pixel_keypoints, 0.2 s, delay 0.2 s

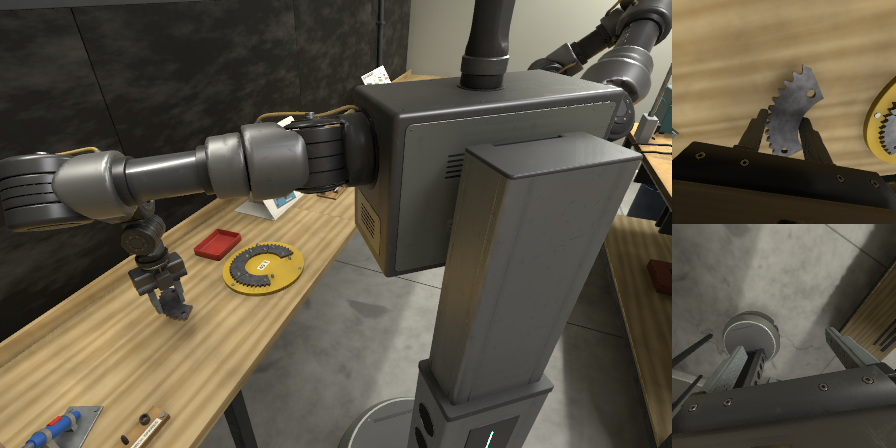R 547 -143 1084, 3 84 54, 97 -16 20, 110. L -413 195 894, 2 84 54, 75 -38 55, 45. Base. Camera 712, -3 -84 -54

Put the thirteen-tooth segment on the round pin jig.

R689371501660432501697424501 L363523547378568548369589539 B500500500
